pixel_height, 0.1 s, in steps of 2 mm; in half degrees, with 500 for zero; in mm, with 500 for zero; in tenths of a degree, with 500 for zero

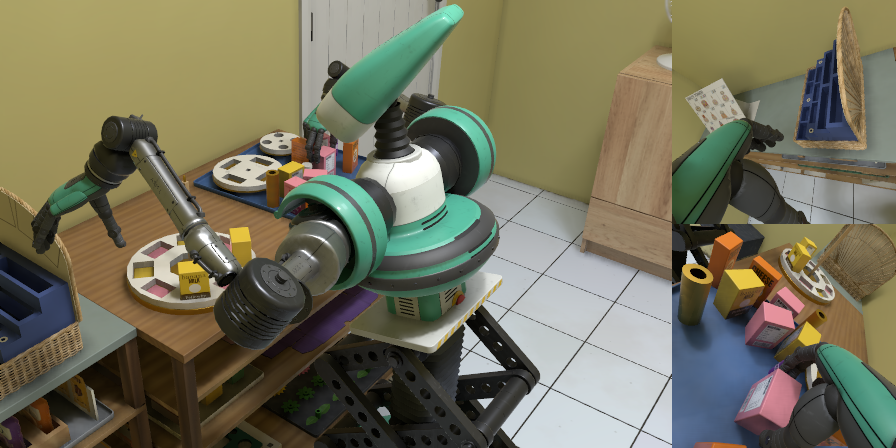R -17 910 1890, 0 100 0, -55 0 -83, 71, tips 15 4 124, 24 89 125, 6 89 125, -10 40 66, -22 39 59. L -398 665 1039, 1 100 -1, 100 -1 -2, 96, tips 15 12 123, 21 -106 124, 4 -106 125, -13 -107 122, -28 -104 102. Base. Camera 1753, 1 52 86, 100 -2 0

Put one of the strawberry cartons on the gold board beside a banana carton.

R323152421500500500493t500506500i500494500m500494500r500500500l500500500 L082239544 B500500500
